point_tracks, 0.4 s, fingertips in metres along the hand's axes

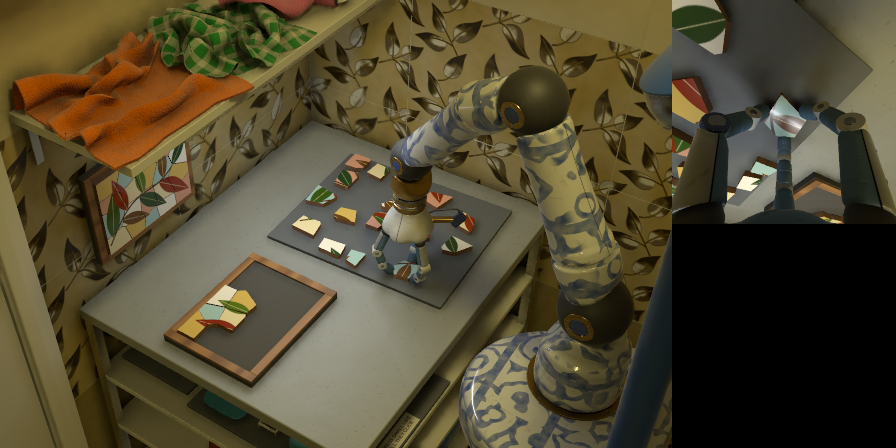R 130 79 1729, 1 76 65, -50 57 -65, 40, tips 0 -27 147, 24 14 146, -24 15 147. Base. Camera 1206, -1 -76 -65
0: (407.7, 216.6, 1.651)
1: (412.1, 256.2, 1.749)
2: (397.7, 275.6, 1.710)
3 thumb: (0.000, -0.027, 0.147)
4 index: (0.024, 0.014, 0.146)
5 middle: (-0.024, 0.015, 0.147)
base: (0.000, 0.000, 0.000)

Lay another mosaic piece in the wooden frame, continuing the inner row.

0: (407.8, 211.6, 1.643)
1: (410.4, 254.0, 1.736)
2: (399.5, 268.5, 1.706)
3 thumb: (0.000, -0.022, 0.145)
4 index: (0.020, 0.011, 0.145)
5 middle: (-0.018, 0.011, 0.145)
